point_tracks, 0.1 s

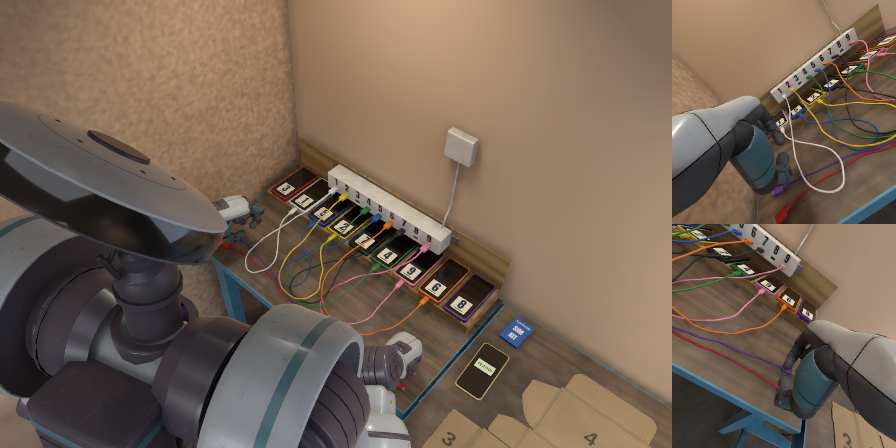R 141 336 1264, 5 66 75, 66 -58 47, 5, tips 24 40 133, 26 76 135, 9 54 93. L -234 18 1482, 24 46 85, -72 67 -16, 4, tips 24 -41 133, 27 -76 135, 9 -54 92. Base. Camera 1177, -1 -69 -72
0: (399.2, 344.6, 1.174)
1: (393.7, 374.9, 1.258)
2: (400.4, 367.2, 1.270)
3: (0.024, 0.040, 0.133)
4: (0.026, 0.076, 0.135)
5: (0.009, 0.054, 0.093)
10: (229.0, 207.9, 1.379)
11: (243.8, 232.9, 1.480)
12: (250.6, 226.7, 1.484)
13: (0.024, -0.041, 0.133)
14: (0.027, -0.076, 0.135)
15: (0.009, -0.054, 0.092)
base: (0.000, 0.000, 0.000)

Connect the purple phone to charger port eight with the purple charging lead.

0: (399.1, 344.3, 1.175)
1: (393.7, 374.6, 1.258)
2: (400.4, 366.9, 1.270)
3: (0.025, 0.040, 0.133)
10: (225.1, 208.1, 1.411)
11: (235.8, 236.3, 1.506)
12: (242.3, 230.2, 1.513)
13: (0.024, -0.040, 0.133)
14: (0.027, -0.075, 0.135)
